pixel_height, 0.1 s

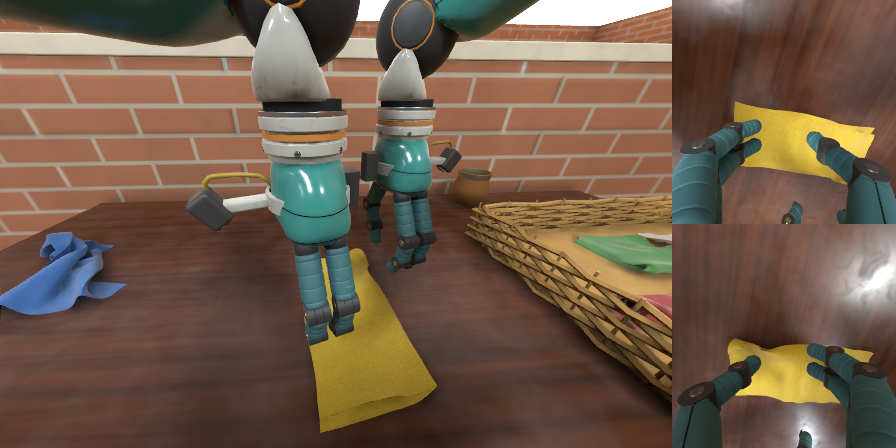R 74 181 265, 0 100 0, 34 0 -94, 50, tips 0 -34 146, 12 33 147, -12 33 147. L -22 181 169, 0 100 0, -35 0 94, 49, tips 0 34 145, 12 -32 147, -12 -32 147. Base. Head 0 29. Camera 260, 0 48 88, 100 0 0

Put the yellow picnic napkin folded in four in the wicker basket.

R388258074499514500501t500500500i500500500m500500500 L315283075500514500501t500500500i500500500m500499500 B500500500
